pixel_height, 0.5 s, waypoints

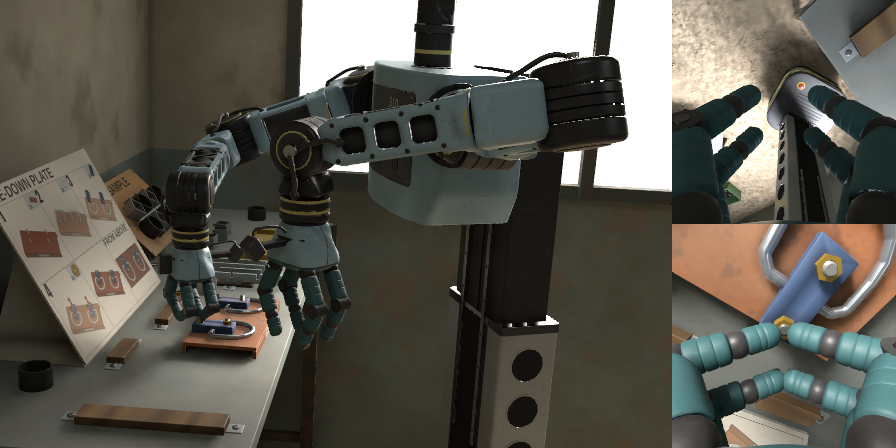R -217 511 1341, 1 100 0, 49 0 -87, 3, tips 19 -9 109, 19 10 110, -19 6 108, -19 -6 108. L -26 375 987, 1 100 -1, -70 1 72, 33, tips 19 25 131, 19 -25 131, -19 -25 131, -19 25 131. Base. Camera 546, 1 24 97, 100 -4 0

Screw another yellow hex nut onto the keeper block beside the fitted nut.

R194318034500655500497t500504498i500493495m500496497r500504497 L300326171499500498499t500499500i500500500m500499500r500500500 B500500500
